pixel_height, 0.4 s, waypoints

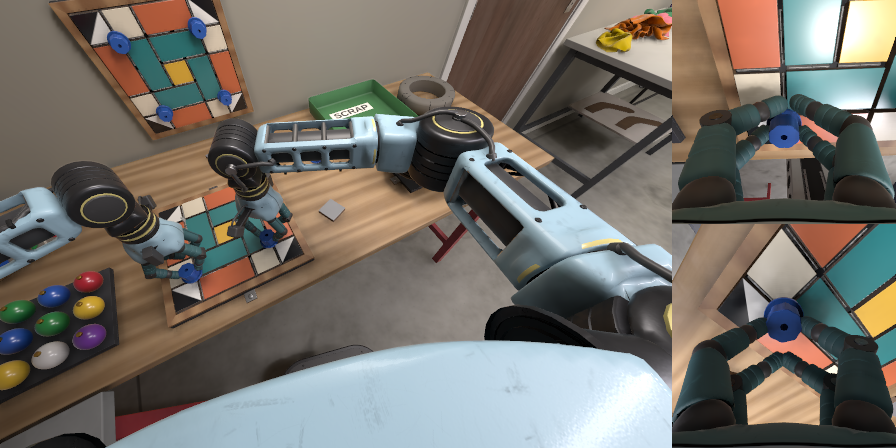R -147 462 284, 0 100 0, -96 0 27, 24, tips 18 -20 130, 19 20 131, -19 4 125, -19 -6 125. L -312 464 201, 1 100 0, 90 -1 43, 1, tips 19 12 127, 19 -5 123, -19 -20 130, -19 20 130. Base. Head -14 57. Camera 531, 0 84 54, 100 0 0

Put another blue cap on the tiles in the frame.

R270227068500500500485t501528487i499455467m500475482r500526482 L185262067500500500499t500482489i500523482m500541473r500459473 B500500500 E501500
